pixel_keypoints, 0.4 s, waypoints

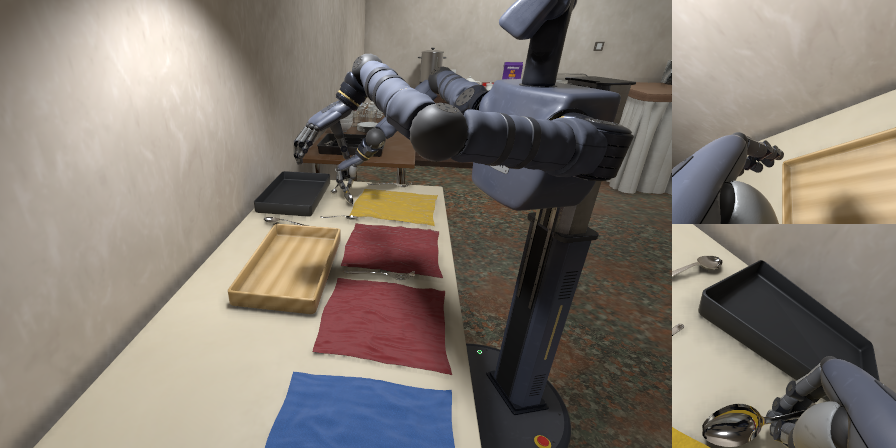R 41 -140 1547, -1 92 38, -98 -7 16, 0, tips 15 44 124, 24 51 125, 6 51 125, -10 41 58, -22 41 53. L -32 -167 973, 1 90 44, 98 -8 16, 96, tips 15 12 123, 21 -106 124, 4 -106 125, -13 -107 122, -28 -104 102. Base. Camera 1409, -1 -90 -44

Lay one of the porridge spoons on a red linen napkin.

R511398495514445494506444496t501508497i498496498m500497499r500501498l500501498 L485323500
